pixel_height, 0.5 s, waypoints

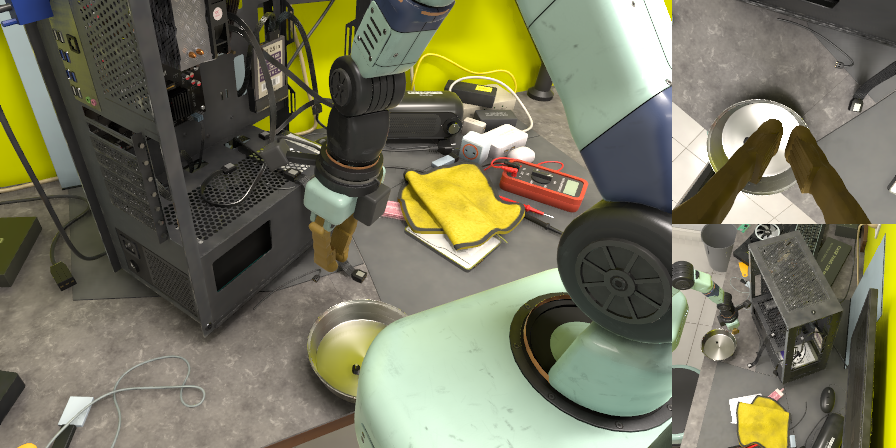R 9 418 431, -11 99 5, 59 2 81, 5. Camera 564, 2 65 76, 100 -3 0

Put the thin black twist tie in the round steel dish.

R285165193519489524495
